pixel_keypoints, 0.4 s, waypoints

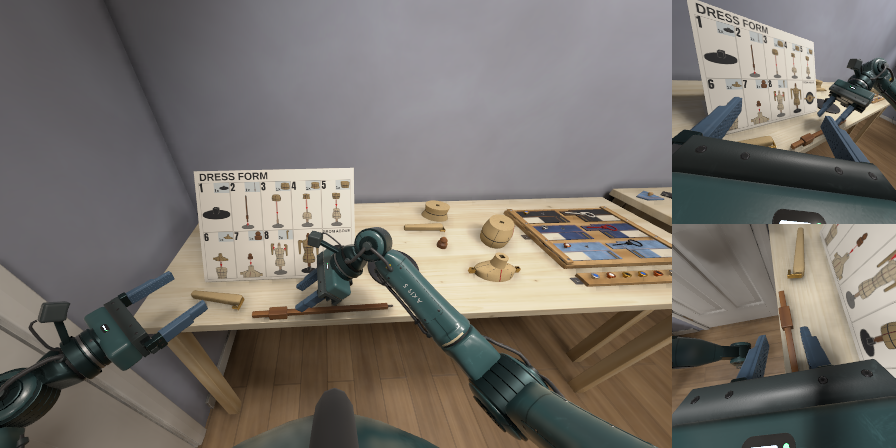R -76 162 527, -71 60 37, -9 -61 79, 44. L -293 130 444, 57 -46 68, 82 34 -46, 110. Base. Camera 524, 0 -80 -60

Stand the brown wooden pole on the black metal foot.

R499569516461630510463590519 L267677500
